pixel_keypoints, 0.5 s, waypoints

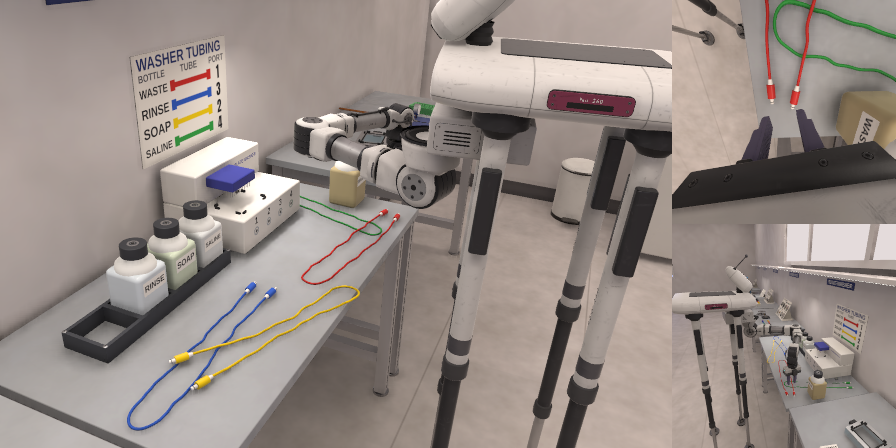R 181 -124 1844, -5 89 45, -98 -14 17, 35. Base. Camera 823, 4 -89 -45

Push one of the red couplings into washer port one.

R565402500568458498555454501 B500500500
